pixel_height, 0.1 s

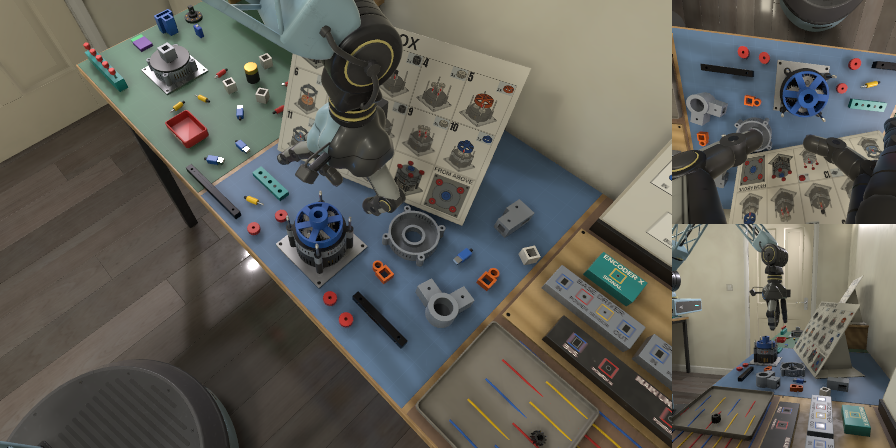R 13 580 407, 0 100 -1, -72 1 69, 49, tips 0 -38 163, 30 125 157, 0 34 161, -30 125 157. Camera 746, -2 86 52, 100 2 0

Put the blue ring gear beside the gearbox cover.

R332195162501503500494t500501502i500499501m500497499r500499501
